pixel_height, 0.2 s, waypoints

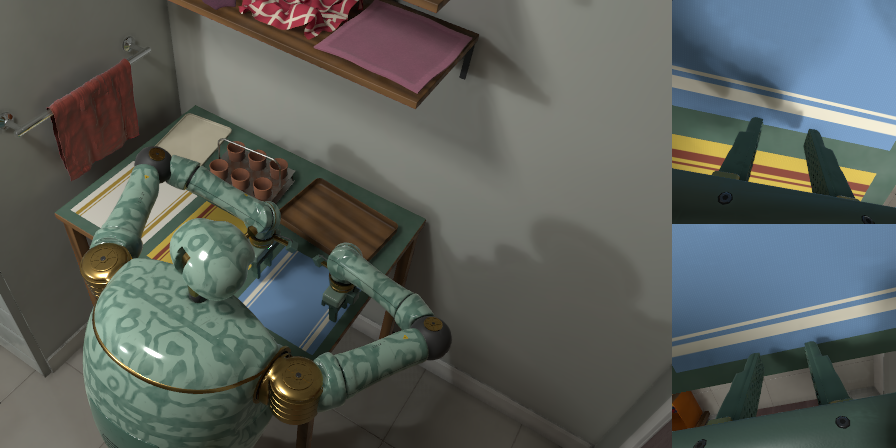R 118 1417 948, 0 100 -1, 53 1 85, 40. L -90 1417 1076, 0 100 0, -53 0 -85, 41. Base. Camera 1455, 6 75 66, 100 -8 0

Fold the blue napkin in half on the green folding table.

R336314016500500500500 L261271017500500500500 B500500500
